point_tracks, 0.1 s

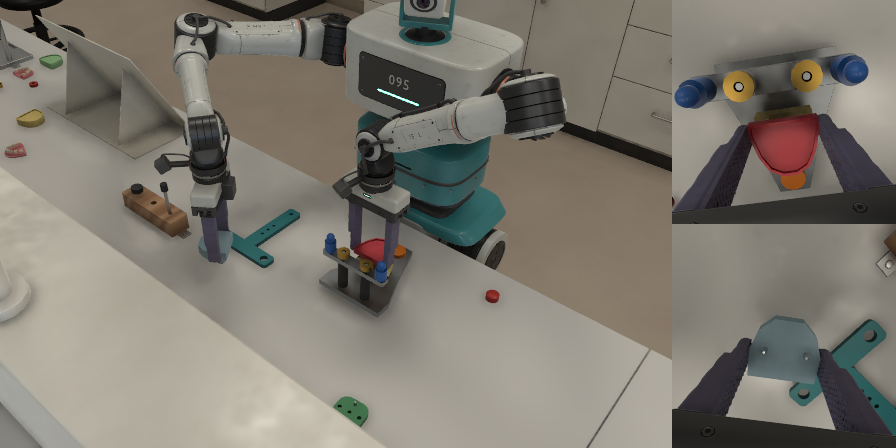R -238 39 1365, -1 78 62, 8 -62 78, 69. L 72 55 1338, -1 78 63, -77 -41 50, 71. Base. Camera 966, 1 -78 -62
0: (211.3, 194.5, 1.290)
1: (212.9, 256.7, 1.330)
2: (222.5, 228.6, 1.399)
10: (373.5, 202.5, 1.263)
11: (353.1, 240.9, 1.361)
12: (389.3, 260.5, 1.315)
base: (0.000, 0.000, 0.000)

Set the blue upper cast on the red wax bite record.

0: (211.3, 194.2, 1.290)
1: (213.4, 254.7, 1.333)
2: (221.9, 229.8, 1.395)
10: (374.0, 203.9, 1.266)
11: (353.9, 242.6, 1.363)
12: (388.9, 261.6, 1.319)
